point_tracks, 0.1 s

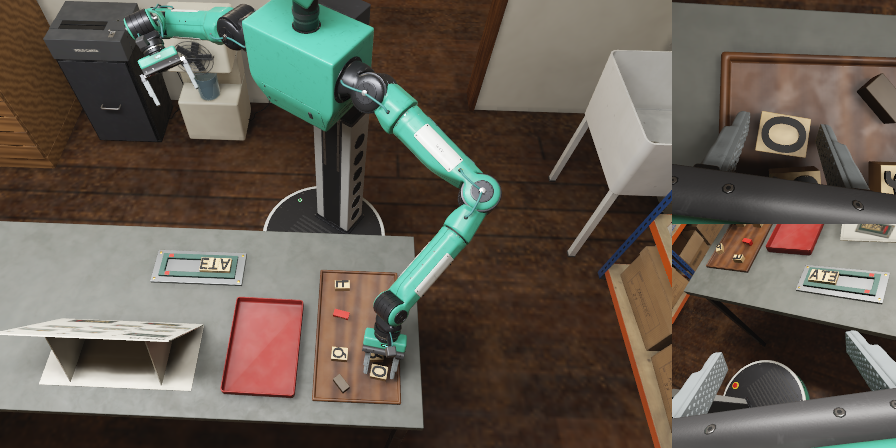R -468 -383 1484, 42 89 19, -89 45 -12, 110. L 119 402 1386, -11 89 43, -98 -17 10, 62. Base. Camera 1405, 0 -56 -83
0: (155.3, 53.4, 1.461)
1: (195.7, 83.1, 1.492)
2: (154.7, 101.6, 1.476)
10: (385.1, 334.7, 1.334)
11: (363.7, 366.8, 1.390)
12: (393.3, 372.8, 1.382)
base: (0.000, 0.000, 0.000)

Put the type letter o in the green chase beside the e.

0: (155.3, 53.3, 1.462)
1: (195.7, 83.1, 1.492)
2: (154.7, 101.5, 1.476)
10: (385.1, 334.9, 1.334)
11: (369.4, 368.0, 1.389)
12: (387.1, 371.7, 1.383)
